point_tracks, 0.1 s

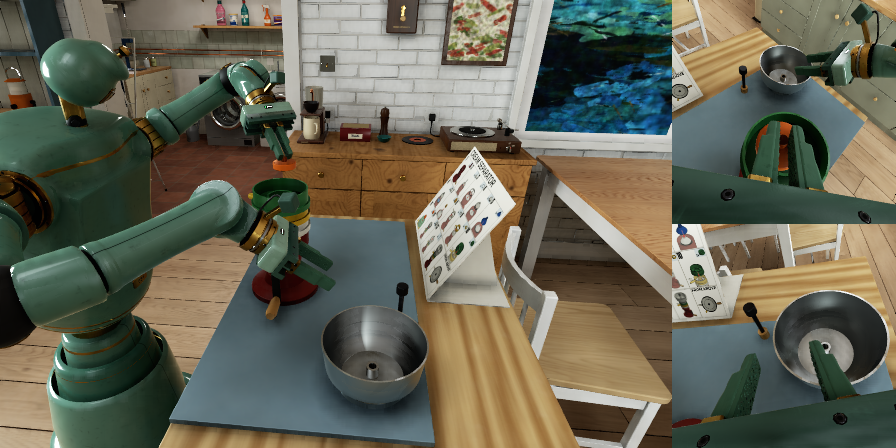R -18 85 690, 79 51 34, 8 46 -89, 50. L -112 -152 849, 40 86 -32, -86 23 -46, 10. Base. Camera 593, 1 -89 -45
0: (266.1, 237.2, 0.650)
1: (323.4, 260.8, 0.721)
2: (325.8, 283.7, 0.659)
10: (263.4, 109.1, 0.888)
11: (276.0, 152.9, 0.842)
12: (289.0, 150.9, 0.856)
base: (0.000, 0.000, 0.000)

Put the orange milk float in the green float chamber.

0: (266.5, 237.2, 0.650)
1: (323.7, 260.9, 0.722)
2: (326.1, 283.8, 0.660)
10: (259.3, 121.1, 0.884)
11: (272.4, 165.6, 0.838)
12: (284.0, 163.6, 0.851)
